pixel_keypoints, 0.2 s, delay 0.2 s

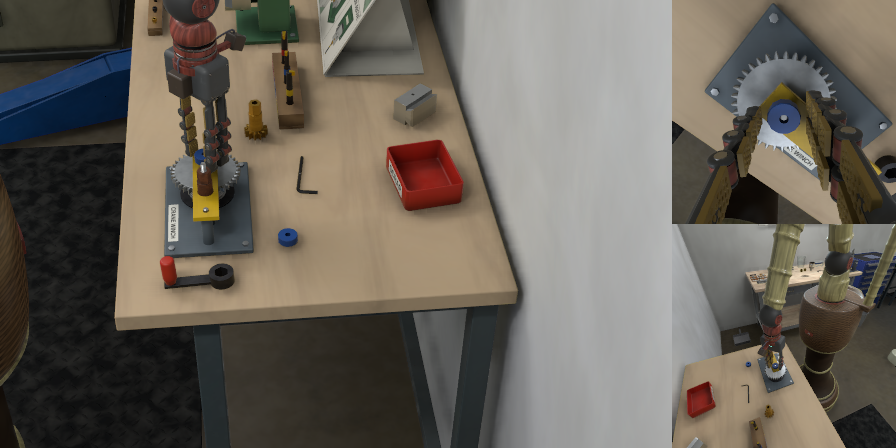R -209 -117 1770, -1 75 66, 77 43 -47, 42. Camera 1181, 1 -75 -66

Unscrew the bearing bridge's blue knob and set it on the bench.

R362293500359380498376396502
